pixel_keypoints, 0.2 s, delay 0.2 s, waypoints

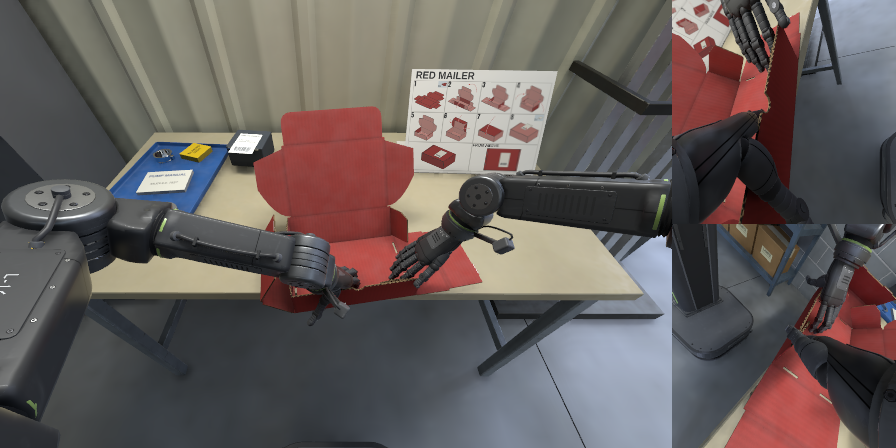R 209 105 583, 28 68 67, -95 28 11, 24, tips 47 87 63, 20 118 85, 3 129 85, -15 121 82, -33 103 72. L -5 169 578, -17 80 58, -63 36 -68, 81, tips 13 31 89, 18 -110 90, 3 -114 89, -10 -111 87, -26 -105 70. Base. Head 0 47. Camera 1336, 0 -68 -73

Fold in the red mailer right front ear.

R594519500609570498585579499t499501500i504503495m500500500r500500500l500500500 L509559510480641503511603505t500500500i500500500m501509506l500500500 B500500500 E499500
